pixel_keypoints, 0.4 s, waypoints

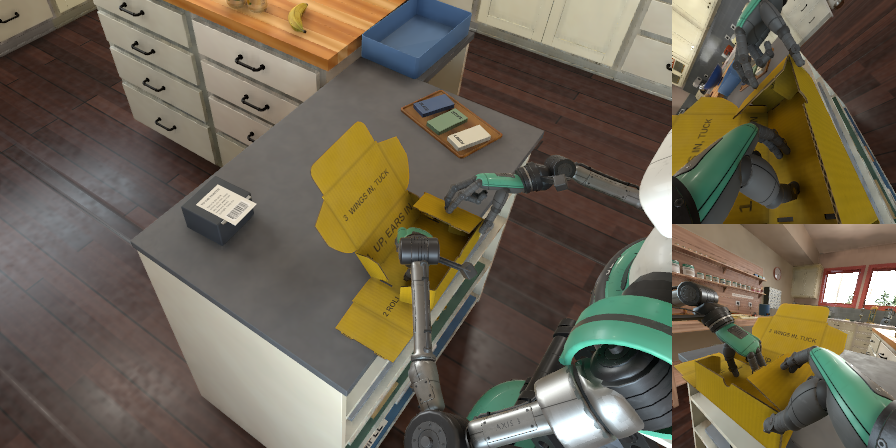R 291 -14 1237, -53 81 26, -85 -52 -12, 76, tips 14 3 126, 23 92 127, 6 95 125, -10 40 62, -21 40 56. L 165 91 1228, -17 58 80, -33 73 -60, 41, tips 15 -18 125, 23 -73 125, 6 -74 125, -10 -40 66, -21 -39 60. Base. Camera 1871, 0 -65 -76

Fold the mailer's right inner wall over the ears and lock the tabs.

R658423500648509501608478504t501496499i500504499m501501501r500501497l500500498 L589520509569585505577550509t501499500i502495502m500500500r500499500l500500499 B500499500
